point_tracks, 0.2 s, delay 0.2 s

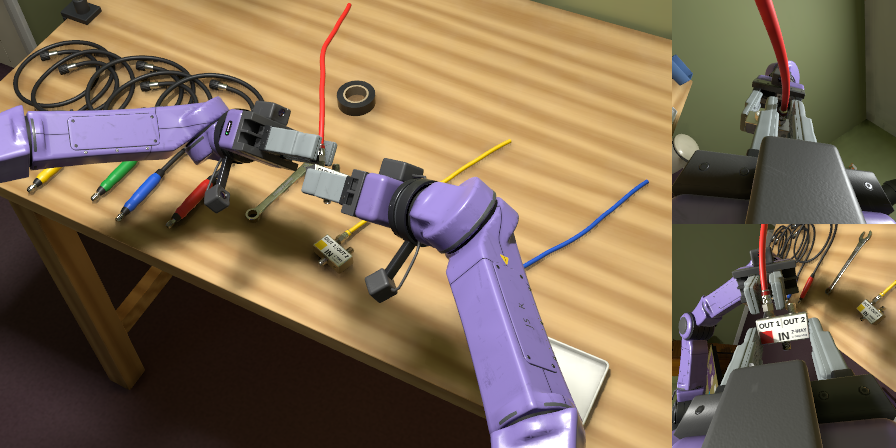R -2 -40 1060, -64 -20 74, 71 21 67, 54. L -22 -86 1075, 71 18 -69, -65 -22 -73, 17. Camera 1865, -8 -61 -79
0: (406.5, 207.5, 0.971)
1: (309.6, 180.6, 1.036)
2: (355.7, 195.5, 1.085)
10: (249.9, 137.3, 1.158)
11: (305.8, 144.5, 1.062)
12: (326.8, 153.2, 1.088)

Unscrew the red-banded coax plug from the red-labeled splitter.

0: (406.1, 207.4, 0.971)
1: (312.4, 181.5, 1.039)
2: (352.5, 194.4, 1.082)
10: (239.4, 133.6, 1.142)
11: (308.5, 145.1, 1.062)
12: (321.5, 152.6, 1.084)
